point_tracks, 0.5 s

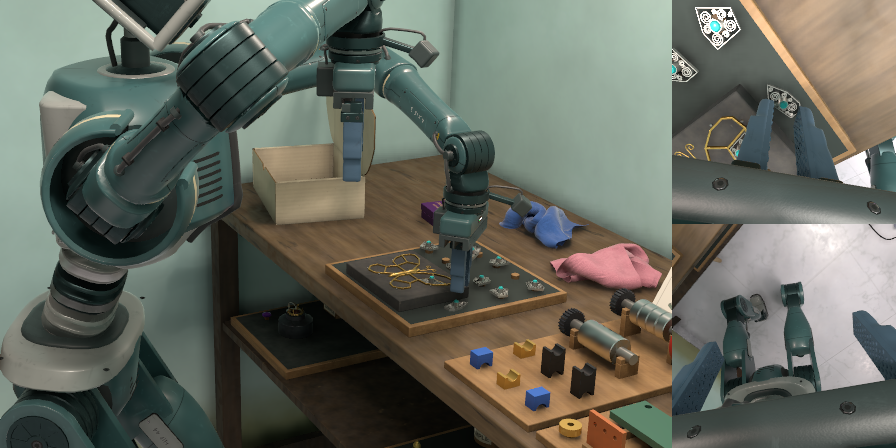R 21 -83 1367, -1 94 35, -4 35 -94, 110. L 193 89 1741, -3 94 35, -37 31 -87, 19. Base. Camera 1567, 1 -94 -35
0: (354.2, 58.1, 1.326)
1: (353.8, 140.6, 1.428)
2: (350.8, 171.4, 1.306)
10: (464.2, 207.4, 1.699)
11: (455.7, 284.7, 1.724)
12: (462.6, 275.7, 1.758)
base: (0.000, 0.000, 0.000)

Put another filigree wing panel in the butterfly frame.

10: (463.7, 222.0, 1.707)
11: (455.2, 298.7, 1.732)
12: (461.9, 289.4, 1.766)
